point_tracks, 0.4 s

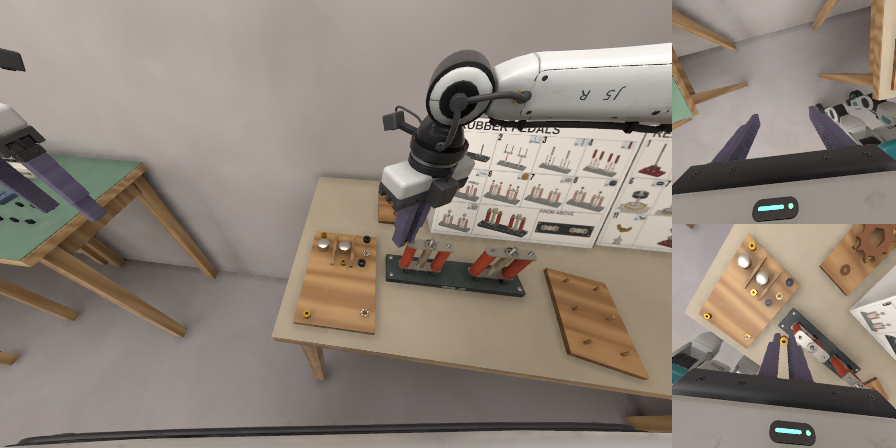R 132 26 436, 0 66 75, 91 -32 28, 14. L -459 -28 385, 0 66 75, 98 15 -13, 92. Base. Head -1 48. Camera 498, 0 -67 -75
0: (420.6, 188.1, 0.346)
1: (395.6, 239.1, 0.431)
2: (410.0, 233.3, 0.441)
10: (-12.8, 141.6, 0.296)
11: (95.4, 211.5, 0.378)
12: (42.1, 202.4, 0.393)
base: (0.000, 0.000, 0.000)
head: (-0.016, 0.842)

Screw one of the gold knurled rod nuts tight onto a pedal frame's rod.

0: (440.9, 171.4, 0.341)
1: (415.9, 226.2, 0.426)
2: (422.1, 221.0, 0.435)
10: (-12.8, 141.6, 0.296)
11: (95.4, 211.5, 0.378)
12: (42.1, 202.3, 0.393)
